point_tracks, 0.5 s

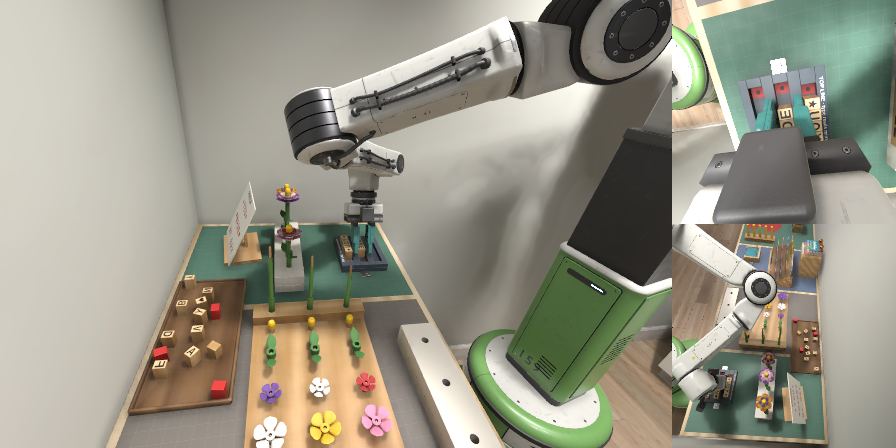R 71 65 837, -1 99 15, -98 1 -18, 27. Base. Camera 508, 8 -87 -49
0: (362.4, 202.8, 0.819)
1: (369.5, 246.9, 0.842)
2: (352.7, 247.4, 0.833)
base: (0.000, 0.000, 0.000)

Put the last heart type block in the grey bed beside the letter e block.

0: (362.8, 200.0, 0.815)
1: (369.7, 244.3, 0.838)
2: (353.1, 244.8, 0.829)
